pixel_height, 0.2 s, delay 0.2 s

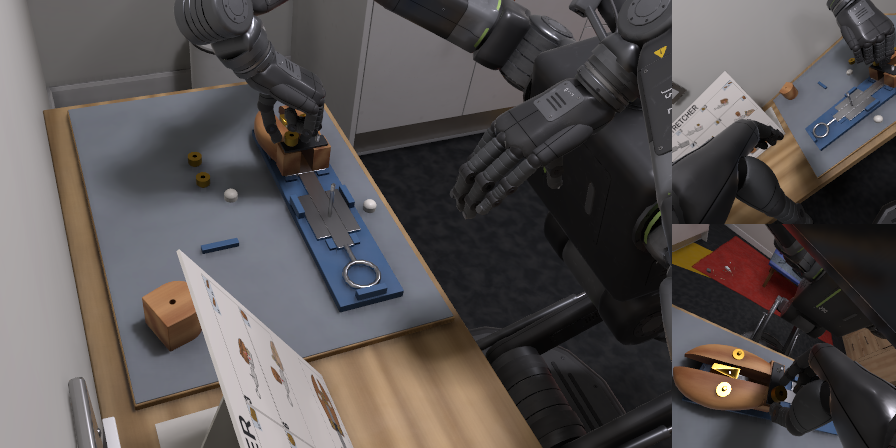R -7 625 811, -1 100 1, 99 1 14, 13, tips 15 27 124, 15 67 125, 6 43 74, -10 40 66, -22 39 60. L 238 509 596, 0 100 0, 95 0 30, 96, tips 15 12 123, 21 -106 124, 4 -106 125, -13 -107 122, -28 -104 102. Camera 718, 6 70 71, 100 -9 0

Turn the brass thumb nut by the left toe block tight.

R290133093500502500493t500504500i500494500m500500500r500500500l500500500 L509185208
